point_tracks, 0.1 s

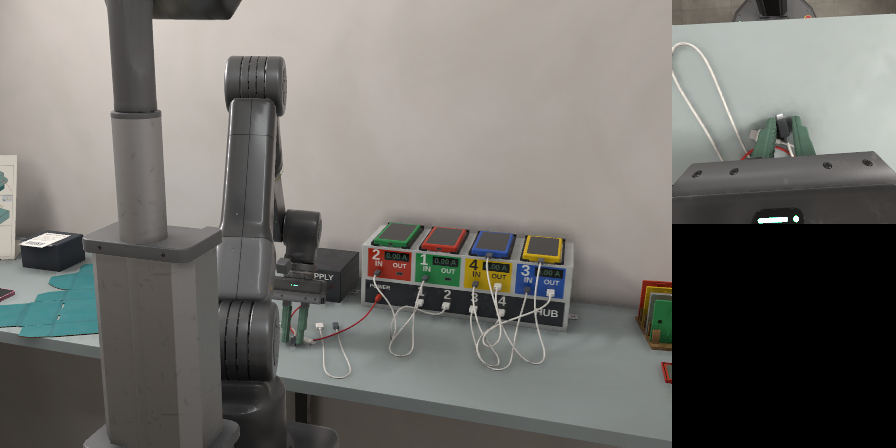R -89 231 1494, -10 99 -6, -97 -8 24, 20. Base. Camera 641, 1 -96 -27
0: (297.7, 277.6, 1.501)
1: (301.0, 337.3, 1.489)
2: (282.4, 335.0, 1.499)
base: (0.000, 0.000, 0.000)

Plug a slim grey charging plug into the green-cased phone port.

0: (297.8, 277.7, 1.502)
1: (301.1, 337.4, 1.490)
2: (282.6, 335.1, 1.500)
